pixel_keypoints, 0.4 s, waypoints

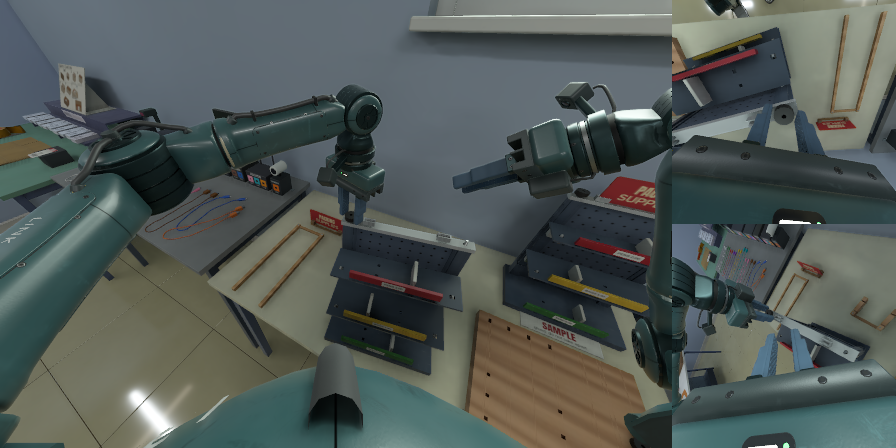R 209 -65 362, -61 17 77, 79 14 59, 20. L 33 -23 491, 0 73 68, -68 -50 54, 33. Base. Head 0 42. Camera 643, 0 -74 -67

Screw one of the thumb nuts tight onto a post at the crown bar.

R733392499 L517408500504475500525492500 B500500500
